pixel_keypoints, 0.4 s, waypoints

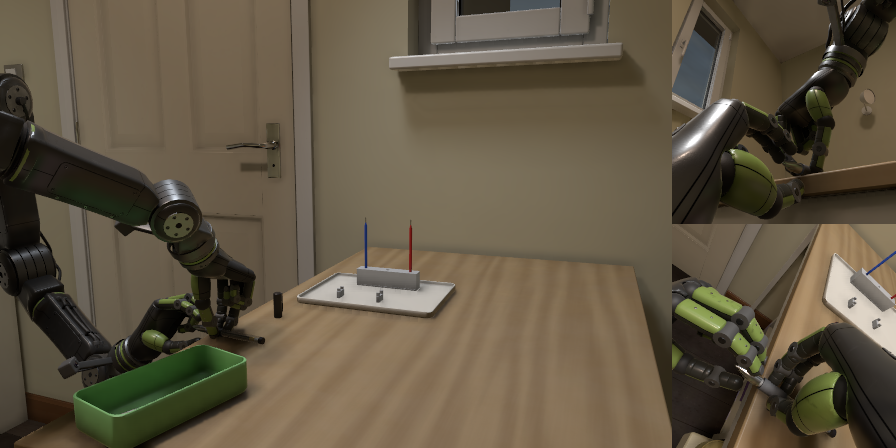R -178 157 896, 1 98 18, 44 -16 89, 6, tips 16 36 124, 24 57 124, 7 56 125, -10 43 56, -22 42 51. L -217 164 920, 88 7 -48, -13 98 -11, 24, tips 15 -27 124, 24 -66 126, 7 -66 126, -9 -40 65, -22 -40 59. Base. Camera 317, -2 -99 -17

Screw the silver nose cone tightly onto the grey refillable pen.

R379548502378666505386659499t503530487i497487495m498486493r500500500l500500500 L306639496353669482370640510t500500500i500500500m500500500r500500500l500500499 B500500500
